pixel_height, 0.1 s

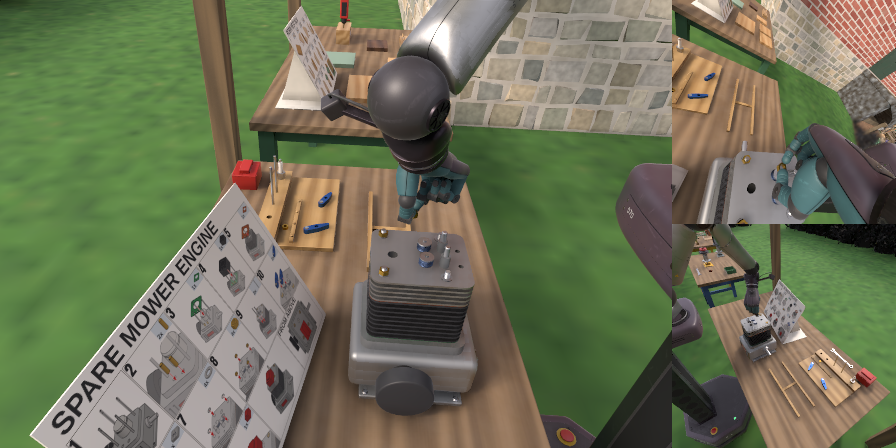R 120 357 513, 0 100 0, 55 0 84, 3, tips 18 34 106, 18 57 108, 7 45 63, -10 43 56, -22 42 51. Base. Camera 628, 1 59 81, 100 -3 0

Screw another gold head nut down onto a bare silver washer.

R446246259500512500497t501506497i501494496m500499500r500500500l500500500 B500500500
